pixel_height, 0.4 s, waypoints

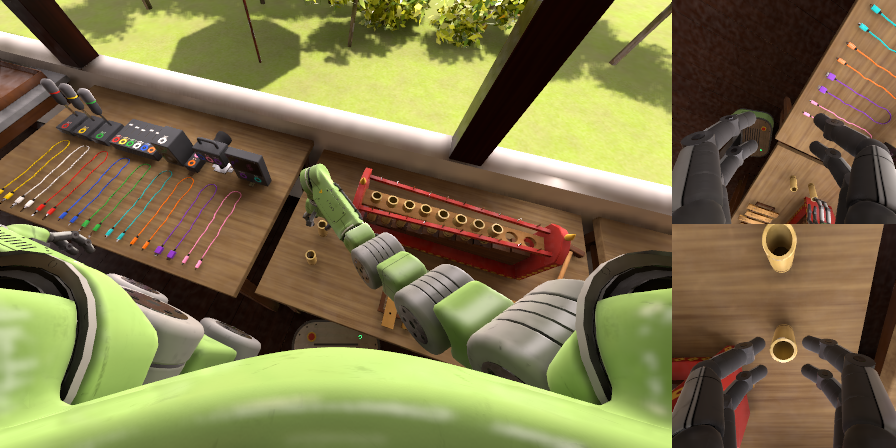R -54 814 424, 1 100 -1, -94 1 33, 41, tips 19 -28 146, 18 29 147, -18 28 146, -18 -28 146. L -597 538 163, 0 100 0, -15 0 99, 64, tips 18 40 147, 18 -39 146, -18 -39 146, -18 40 146. Base. Head 0 63. Camera 924, 0 89 45, 100 0 0

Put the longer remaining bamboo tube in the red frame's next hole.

R321221105501500501499t500501500i500498500m500499500r500502500 L073266387500500500501t500500500i500500500m500500500r500500500 B500500500
